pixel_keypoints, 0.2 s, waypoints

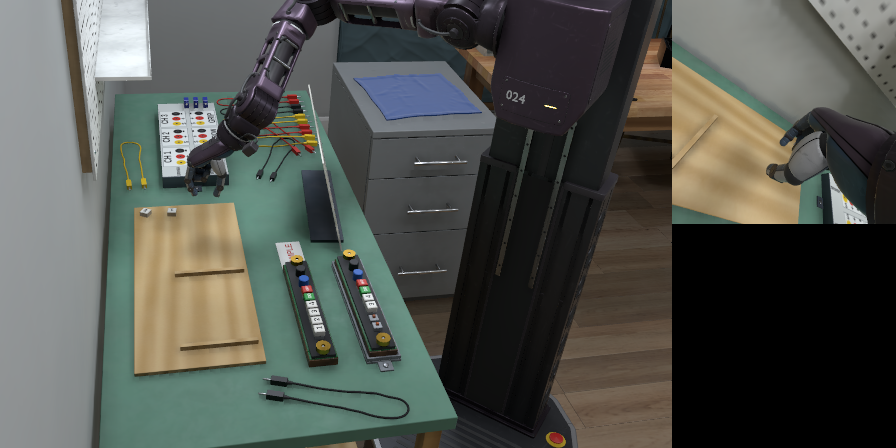R -255 -64 1475, -7 84 54, -100 -3 -8, 17, tips 13 19 105, 13 60 105, 5 37 62, -9 34 55, -18 33 50. Base. Camera 896, 7 -84 -54

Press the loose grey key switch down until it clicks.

R368367500378450500362449500t501501500i500500500m500500500r500500499l501500499 B470471500
